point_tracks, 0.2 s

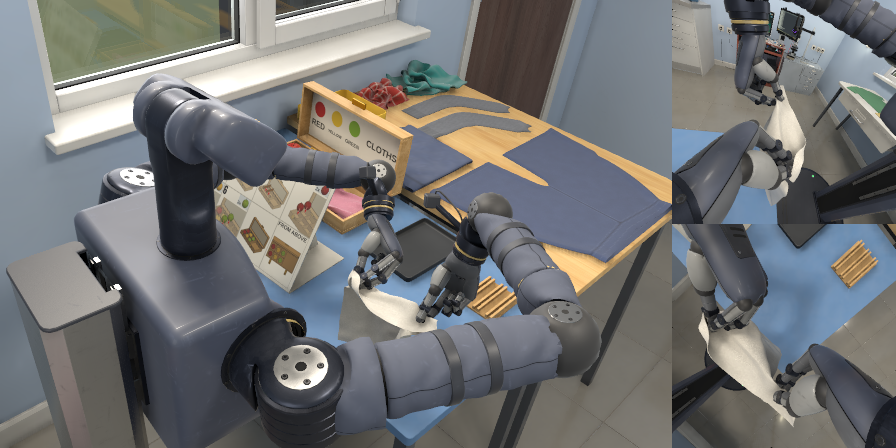R 153 164 1166, -59 80 -13, 22 31 92, 0, tips 14 36 125, 24 48 125, 6 49 126, -10 43 56, -22 42 51. L 48 109 1248, -59 80 -13, -77 -50 39, 0, tips 14 -38 125, 24 -47 124, 7 -48 126, -10 -43 56, -22 -42 51. Base. Camera 1061, 7 -80 -60
0: (459.0, 260.9, 1.182)
1: (420.6, 314.3, 1.157)
2: (421.7, 316.3, 1.175)
3: (0.014, 0.036, 0.125)
4: (0.024, 0.048, 0.125)
5: (0.006, 0.049, 0.126)
6: (-0.010, 0.043, 0.056)
7: (-0.022, 0.042, 0.051)
10: (396.1, 229.9, 1.264)
11: (355.9, 277.5, 1.252)
12: (364.1, 283.1, 1.244)
13: (0.014, -0.038, 0.125)
14: (0.024, -0.047, 0.124)
15: (0.007, -0.048, 0.126)
16: (-0.010, -0.043, 0.056)
17: (-0.022, -0.042, 0.051)
base: (0.000, 0.000, 0.000)

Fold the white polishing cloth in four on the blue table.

0: (461.8, 250.7, 1.168)
1: (424.9, 307.1, 1.157)
2: (426.9, 308.1, 1.176)
3: (0.019, 0.072, 0.107)
4: (0.018, 0.031, 0.116)
5: (0.004, 0.032, 0.114)
7: (-0.021, 0.041, 0.051)
10: (399.0, 216.4, 1.246)
11: (361.1, 267.0, 1.248)
12: (369.5, 272.4, 1.240)
13: (0.020, -0.076, 0.106)
14: (0.017, -0.030, 0.117)
15: (0.003, -0.030, 0.114)
16: (-0.010, -0.044, 0.055)
17: (-0.021, -0.041, 0.052)
